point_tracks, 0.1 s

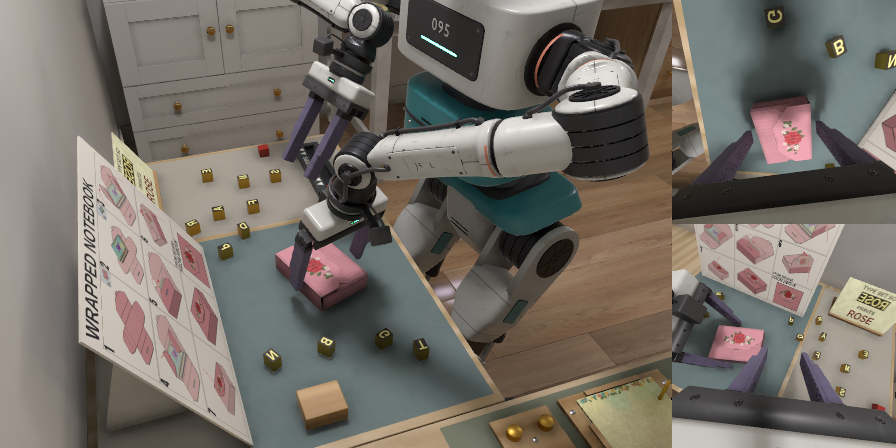R -61 -106 1058, -46 85 26, -58 -51 64, 60. L -15 69 1011, -19 59 78, -79 38 -48, 116. Base. Camera 721, 0 -79 -62
0: (331.5, 100.4, 1.027)
1: (313.0, 172.6, 1.033)
2: (288.1, 152.4, 1.084)
10: (340.4, 221.4, 0.917)
11: (292.7, 281.4, 0.978)
12: (357.5, 248.1, 1.044)
base: (0.000, 0.000, 0.000)

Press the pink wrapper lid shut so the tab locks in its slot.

0: (331.7, 100.4, 1.027)
1: (313.1, 172.6, 1.033)
2: (288.2, 152.3, 1.084)
10: (340.4, 203.6, 0.896)
11: (291.7, 266.0, 0.957)
12: (357.9, 233.1, 1.023)
